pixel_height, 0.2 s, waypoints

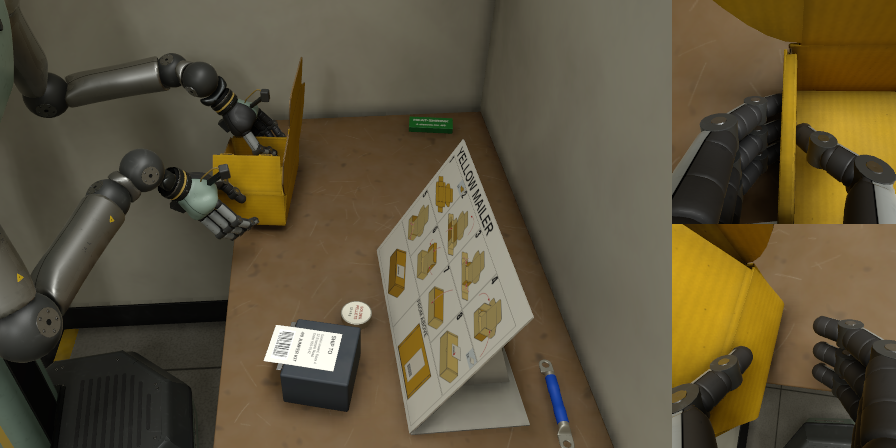R -206 856 1020, 64 70 33, 21 25 -95, 51, tips 0 -36 145, 23 32 147, 0 33 147, -23 32 147. L -163 896 1298, 63 78 -2, -9 5 -99, 3, tips 0 16 140, 23 -7 149, 0 -5 148, -23 -3 146. Base. Camera 942, -1 66 75, 100 2 0

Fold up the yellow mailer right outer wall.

R242208090506499500507t500493501i500500500m500500500r500500500 L272153035500502502497t500483492i500525487m500522488r500519491 B500500500
